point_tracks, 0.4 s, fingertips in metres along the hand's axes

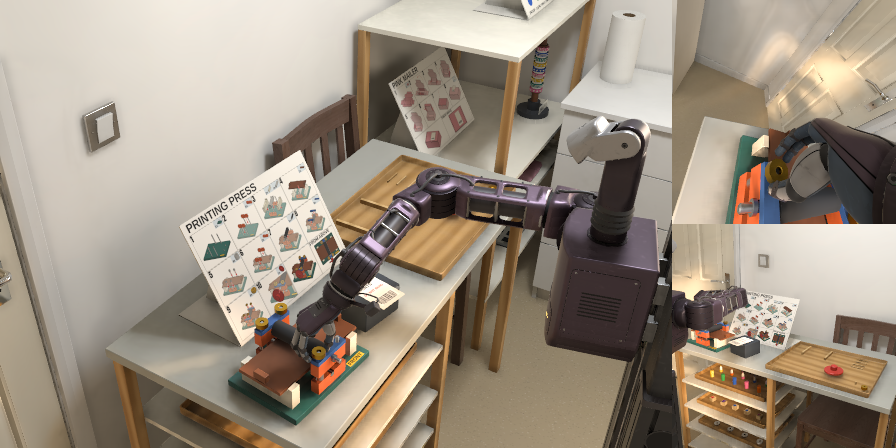R -40 252 1500, 0 84 54, -92 21 -32, 29, tips 7 16 105, 20 58 105, 5 58 105, -9 34 55, -18 33 50. Base. Camera 1153, 0 -84 -55
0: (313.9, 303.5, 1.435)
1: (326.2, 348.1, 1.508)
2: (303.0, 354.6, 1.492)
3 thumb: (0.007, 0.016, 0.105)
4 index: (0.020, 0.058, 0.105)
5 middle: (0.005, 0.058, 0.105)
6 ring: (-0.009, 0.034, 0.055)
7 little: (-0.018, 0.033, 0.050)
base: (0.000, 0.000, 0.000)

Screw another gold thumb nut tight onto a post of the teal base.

0: (319.4, 297.3, 1.450)
1: (330.2, 341.7, 1.523)
2: (309.6, 348.1, 1.507)
3 thumb: (0.013, 0.021, 0.105)
base: (0.000, 0.000, 0.001)
